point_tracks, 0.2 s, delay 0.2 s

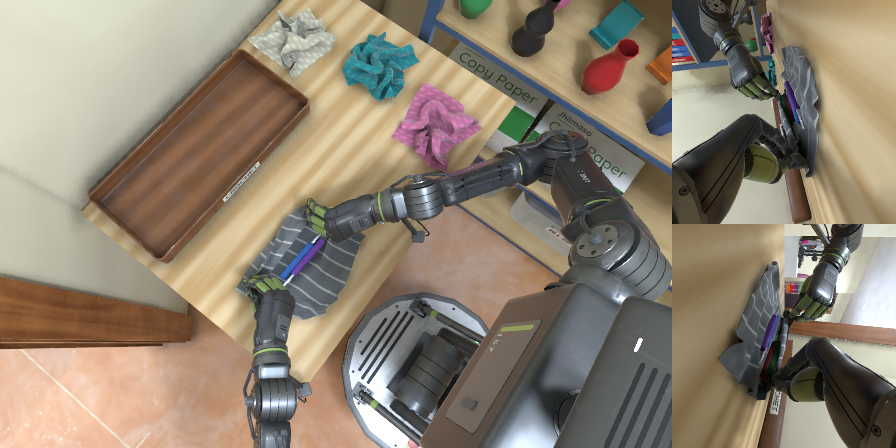R -39 -21 924, -68 -31 67, -63 70 -33, 0, tips 14 43 125, 21 52 126, 5 48 126, -13 47 122, -28 49 110. L -155 127 885, -64 -40 65, -60 80 -9, 0, tips 16 -43 123, 22 -56 125, 4 -54 125, -13 -50 122, -28 -52 110. Base. Camera 933, 1 -25 -97
0: (358.3, 231.4, 0.844)
1: (319.0, 209.0, 0.927)
2: (312.6, 215.9, 0.920)
3: (0.014, 0.043, 0.125)
4: (0.021, 0.052, 0.126)
5: (0.005, 0.048, 0.126)
6: (-0.013, 0.047, 0.122)
7: (-0.028, 0.049, 0.110)
10: (290.5, 322.6, 0.807)
11: (251.6, 292.9, 0.884)
12: (257.9, 284.5, 0.886)
13: (0.016, -0.043, 0.123)
14: (0.022, -0.056, 0.125)
15: (0.004, -0.054, 0.125)
16: (-0.013, -0.050, 0.122)
17: (-0.028, -0.052, 0.110)
base: (0.000, 0.000, 0.000)

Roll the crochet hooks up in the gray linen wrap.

0: (360.7, 232.9, 0.845)
1: (321.5, 210.8, 0.929)
2: (315.1, 217.7, 0.922)
3: (0.016, 0.060, 0.119)
4: (0.021, 0.041, 0.122)
5: (0.005, 0.044, 0.124)
10: (293.0, 324.4, 0.809)
11: (254.5, 295.2, 0.888)
12: (260.9, 286.7, 0.890)
13: (0.016, -0.050, 0.119)
14: (0.021, -0.048, 0.122)
15: (0.004, -0.051, 0.124)
17: (-0.028, -0.051, 0.110)
